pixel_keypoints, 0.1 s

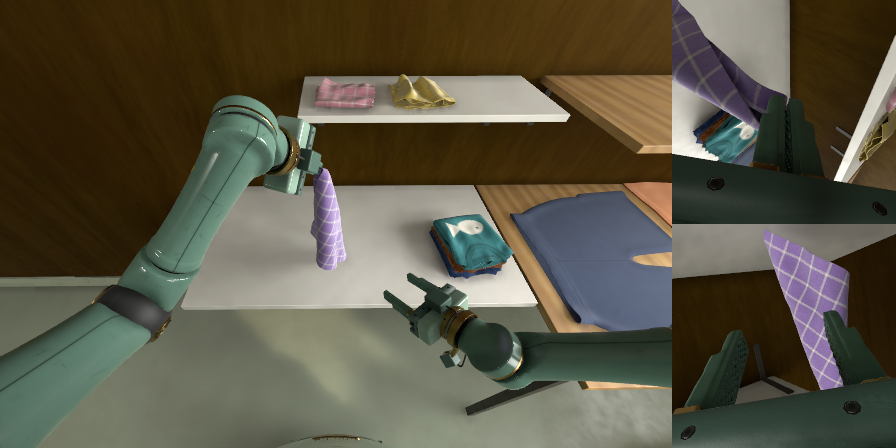R 140 137 574, -55 -31 78, -81 45 -39, 60. L -41 -110 513, 33 -4 94, 23 -96 -13, 2. Base. Head 0 48. Camera 1444, 0 -67 -74

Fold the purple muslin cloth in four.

R612641500576578500550608498 L445390496479400496477422497 B500500500
